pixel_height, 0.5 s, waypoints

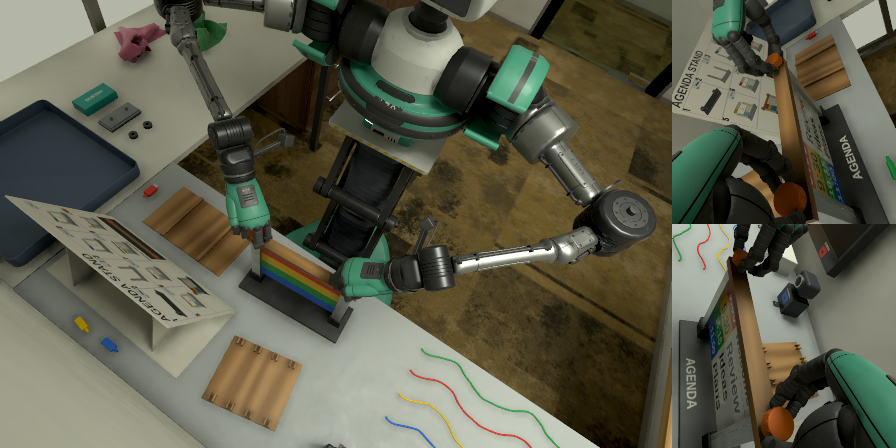R -48 762 437, 0 100 1, 40 1 -92, 22, tips 15 28 124, 24 64 125, 6 65 125, -10 42 56, -22 42 51. L 158 763 326, 0 100 0, 97 0 -25, 22, tips 15 -28 124, 24 -65 125, 6 -65 125, -10 -42 56, -22 -41 51. Base. Camera 990, 13 84 52, 99 -16 0

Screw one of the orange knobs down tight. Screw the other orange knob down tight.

R256231228499611500485t502517495i498491497m500492497r500500500l500500500 L352286227500611500485t499483495i499508498m500507497r500500500l500499500 B500500500
